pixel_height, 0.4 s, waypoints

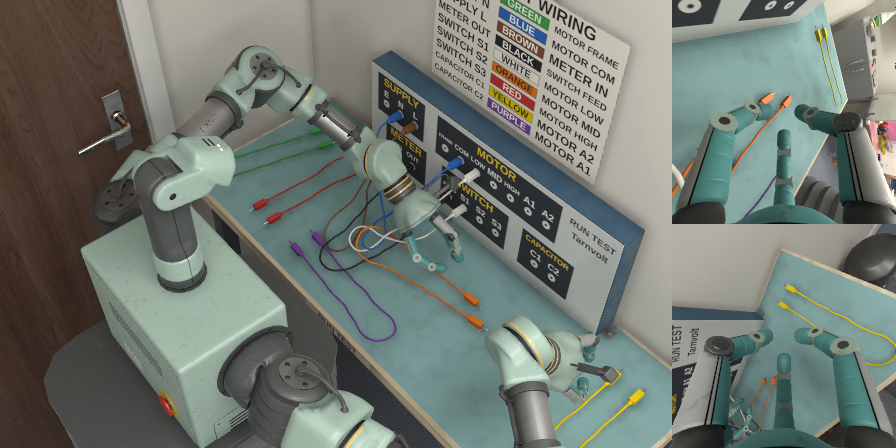R 347 1212 765, 54 77 35, -64 64 -42, 30, tips 0 -23 146, 20 11 147, -20 11 147. L 180 1316 1080, 58 61 -54, 45 -79 -42, 30, tips 0 23 147, 20 -11 147, -20 -11 147. Base. Camera 1411, -2 75 67, 100 3 0

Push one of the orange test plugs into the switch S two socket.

R576367199500500500499t500500500i499500499m500500500 L454270053502512503501i500500500m500500500 B500500500
